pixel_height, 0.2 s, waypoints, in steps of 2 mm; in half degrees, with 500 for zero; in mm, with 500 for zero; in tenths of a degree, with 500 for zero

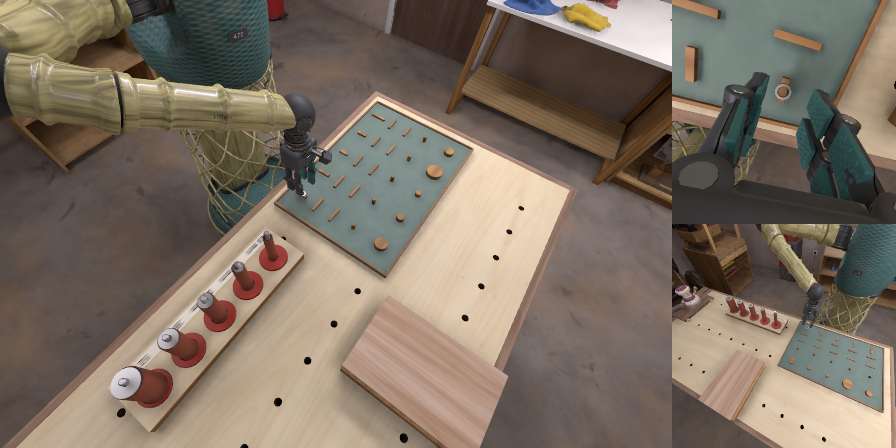R -66 718 561, 0 100 0, -60 0 -80, 38. Base. Camera 1697, 3 86 51, 100 -4 0

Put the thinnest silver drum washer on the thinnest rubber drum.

R300184480500499500500 B500500500
